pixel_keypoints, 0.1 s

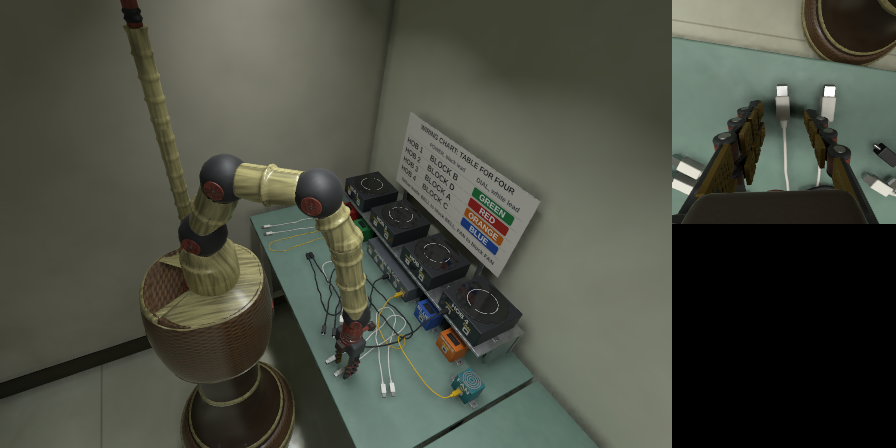R 27 474 1179, -11 77 62, -60 -55 58, 46. Base. Camera 1164, 7 -75 -65

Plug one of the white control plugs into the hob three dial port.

R512682509511720512502702504 B500500500
